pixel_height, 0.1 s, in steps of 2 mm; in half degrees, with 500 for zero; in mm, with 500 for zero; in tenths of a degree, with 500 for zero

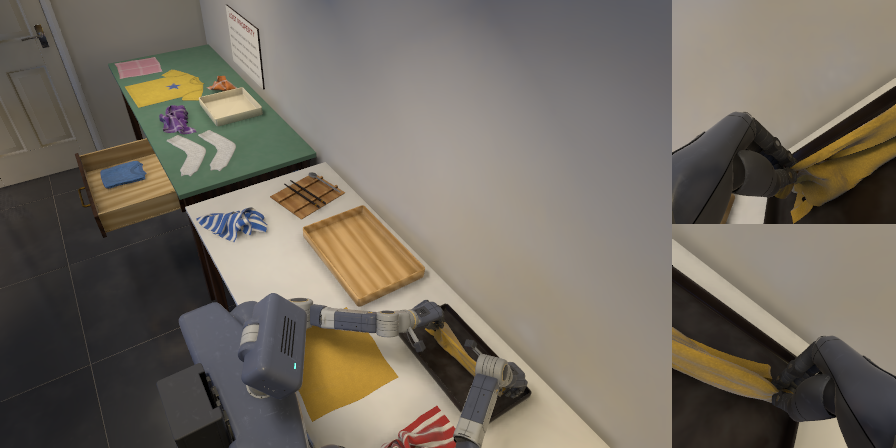R 494 1302 749, 0 100 0, 86 0 50, 0, tips 14 40 125, 22 51 126, 4 50 126, -13 47 122, -27 49 109. L 336 1268 947, 43 87 25, -75 50 -44, 0, tips 14 -38 125, 22 -50 126, 3 -49 126, -13 -47 122, -28 -49 109. Base. Camera 2159, 0 66 75, 100 0 0

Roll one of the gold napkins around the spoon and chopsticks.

R500386428t506536481i497478489m501490495r500501500l500501500 L439323447t502477491i497512495m501506497r500500500l500500500 B500500500
